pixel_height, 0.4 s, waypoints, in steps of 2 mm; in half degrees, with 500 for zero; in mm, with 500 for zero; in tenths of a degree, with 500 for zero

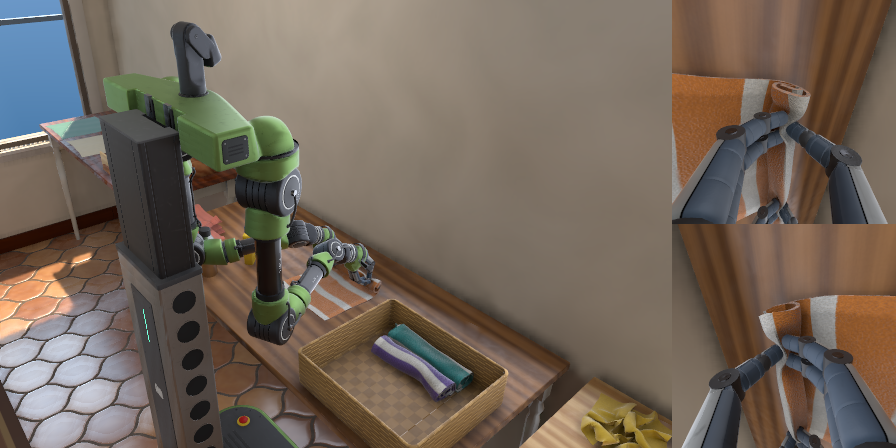R 115 1070 1567, 36 88 30, -68 47 -57, 0, tips 0 -9 145, 12 6 147, -12 8 146. L 7 1071 1682, 36 88 31, 67 -47 58, 0, tips 0 11 145, 12 -4 146, -12 -6 145. Base. Camera 1920, 0 48 88, 100 -1 0

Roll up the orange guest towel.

R359280424522499474501t500525486i500480490m500481491 L328261424522500474501t500477488i500517491m500515492 B500500500
